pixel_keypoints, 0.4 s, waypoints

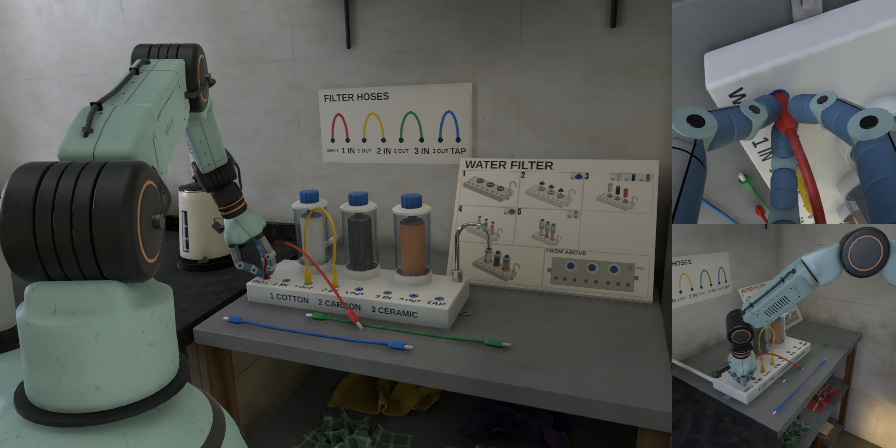R -161 102 1276, 37 85 37, 85 -47 23, 7, tips 0 -11 146, 10 6 146, -11 6 146. Base. Camera 495, -6 -96 -27

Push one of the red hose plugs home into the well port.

R405498500422570499435559500t500496501i504502501m496502500 B500500500
